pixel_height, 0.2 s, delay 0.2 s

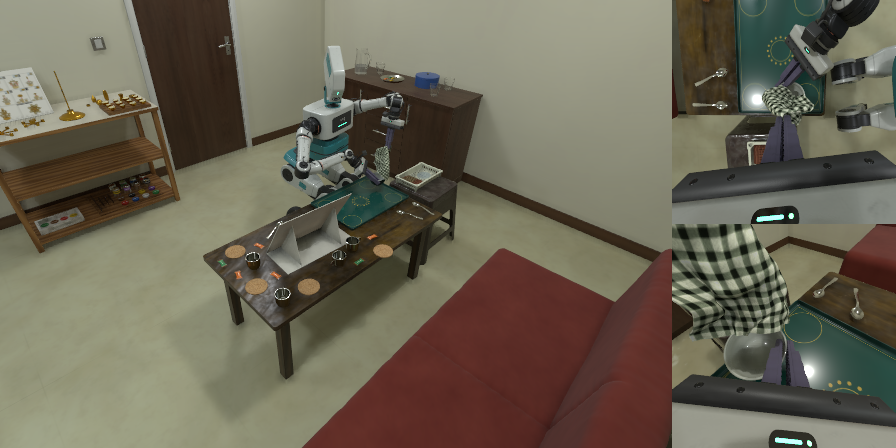R 278 1163 2032, 75 66 -4, -19 16 -97, 7. L 328 962 2104, -11 98 -14, -79 0 61, 2. Base. Camera 1245, 1 59 81, 100 -2 0

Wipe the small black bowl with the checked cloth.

R377181082500500500493 L403142280507508493498 B500500500
